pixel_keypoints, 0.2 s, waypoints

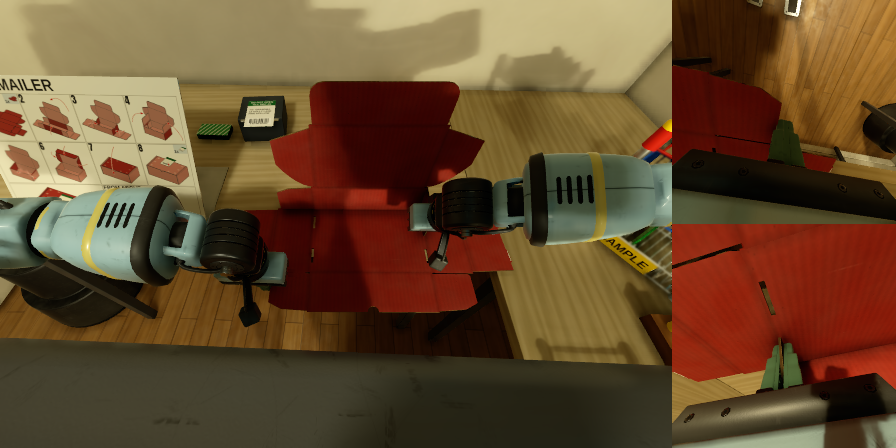R 196 3 623, 1 14 99, -100 -1 1, 3. L -140 121 561, 0 46 89, -100 -3 2, 0. Base. Head 2 56. Camera 1333, 0 -56 -83

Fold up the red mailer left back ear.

R623489508604502507596502507 L431557504440587504449587503 B500500500
